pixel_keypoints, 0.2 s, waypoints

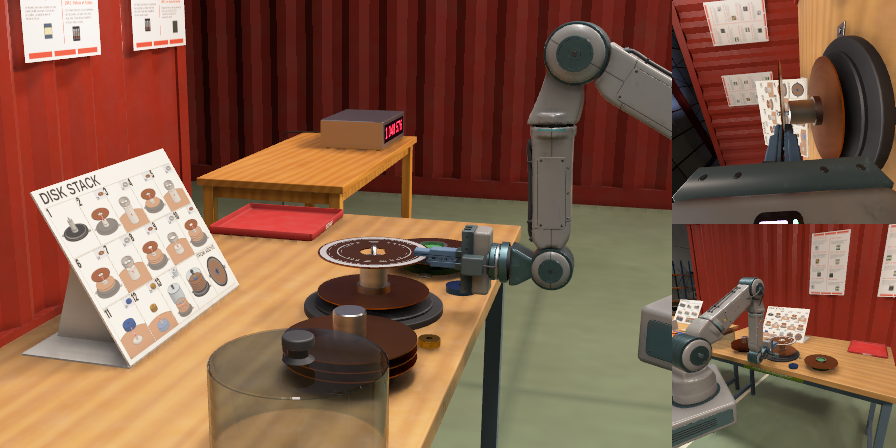R 149 55 1596, -96 -7 28, 0 97 25, 2. Base. Camera 547, 0 -97 -24

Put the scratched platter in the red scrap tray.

R655529501588513503588526502 B500500500
